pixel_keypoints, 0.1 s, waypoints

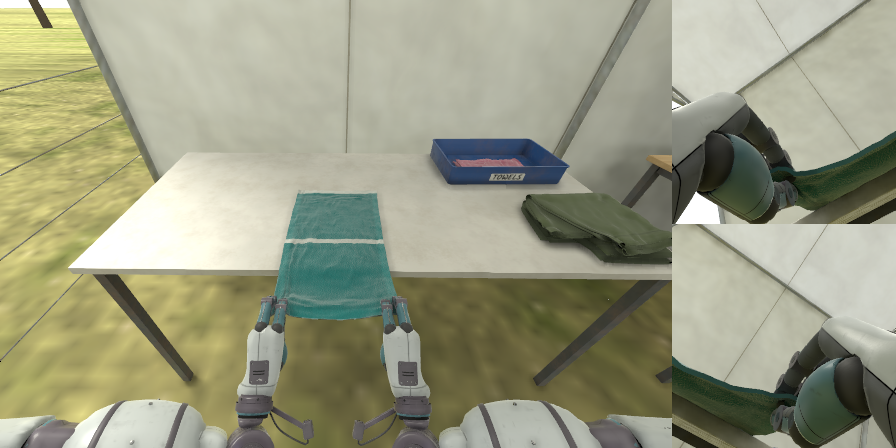R 118 192 608, 1 -43 90, -1 -90 -43, 0, tips 22 49 152, 30 69 154, 6 68 154. L -126 192 611, 0 -43 90, 0 90 43, 0, tips 22 -50 152, 30 -69 154, 6 -68 152. Base. Head 0 39. Camera 555, 0 -78 -63

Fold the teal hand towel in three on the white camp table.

R564710465552647478553633475t503521492i499487495m500494497 L428705455442640467441629468t502479492i500514495m500502498 B500500500 E504501
